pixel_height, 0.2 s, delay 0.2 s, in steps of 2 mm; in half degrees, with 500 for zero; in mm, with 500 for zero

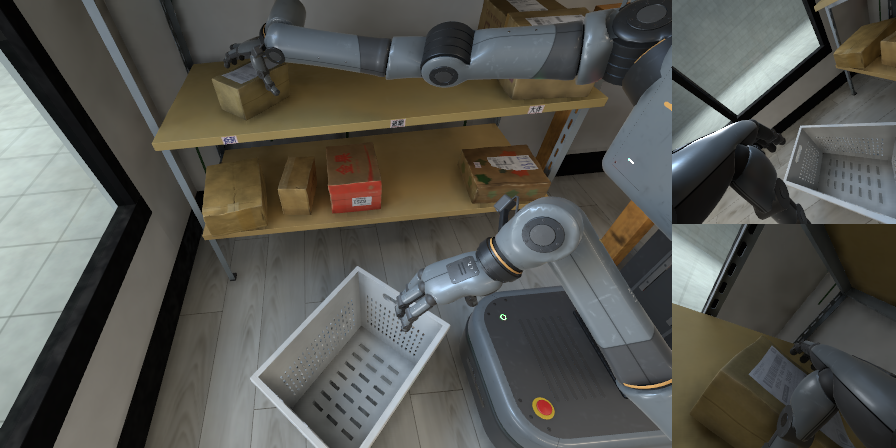R -249 394 901, -20 97 15, -76 -25 60, 96, tips 17 -37 106, 32 130 106, 6 131 107, -20 130 104. L 134 528 296, 0 100 0, 100 0 7, 96, tips 17 13 122, 29 -106 123, 6 -107 125, -18 -107 121. Camera 1176, -5 73 68, 100 7 0

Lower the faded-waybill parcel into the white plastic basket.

R253081391t500500499i500501500m500500500r500500500 L436303324
